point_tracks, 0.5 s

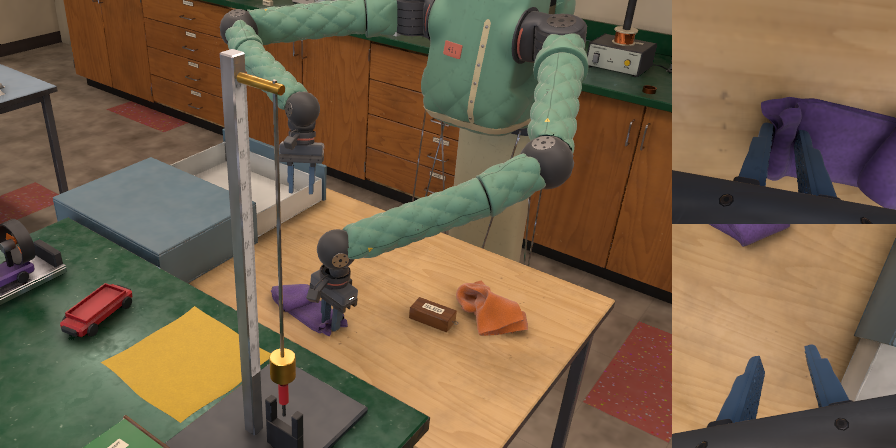R -91 -92 1877, -3 97 25, -100 -5 8, 41. L -12 229 1676, -7 83 55, -69 -43 58, 23. Base. Camera 1065, 2 -86 -51
0: (301.0, 142.3, 1.847)
1: (311.8, 188.4, 1.875)
2: (288.6, 187.3, 1.880)
10: (333.3, 280.3, 1.610)
11: (323.6, 316.2, 1.688)
12: (336.2, 325.6, 1.663)
base: (0.000, 0.000, 0.000)

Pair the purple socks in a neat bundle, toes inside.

0: (301.0, 142.4, 1.847)
1: (311.8, 188.5, 1.875)
2: (288.6, 187.3, 1.880)
10: (329.2, 278.7, 1.620)
11: (322.4, 316.3, 1.693)
12: (330.2, 322.0, 1.678)
